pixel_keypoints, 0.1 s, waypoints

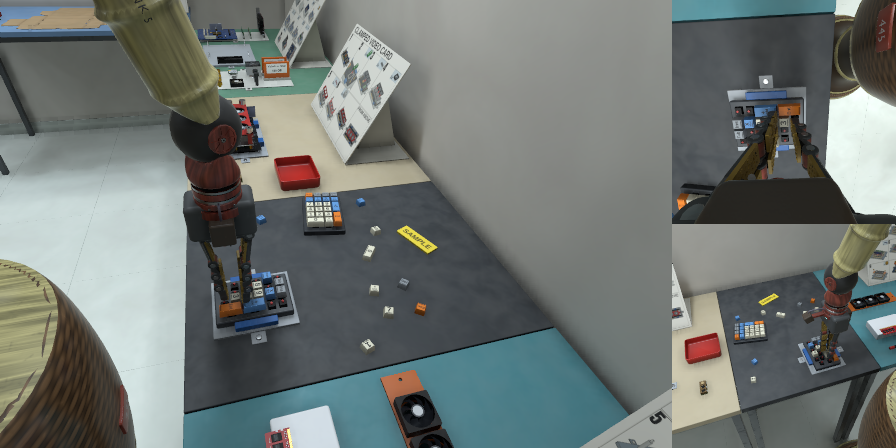R -166 102 646, -4 78 62, -96 13 -23, 20. Camera 552, 5 -78 -62

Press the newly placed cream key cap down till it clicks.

R389520517407600513390604518
